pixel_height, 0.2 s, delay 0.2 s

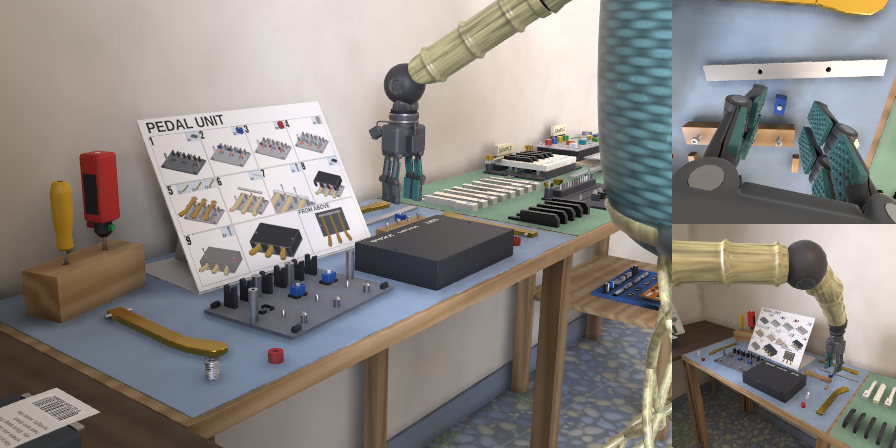R 143 370 1664, 0 100 -1, 83 0 56, 46. Camera 432, 0 26 97, 100 0 0

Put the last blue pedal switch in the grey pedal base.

R401193060501500500500
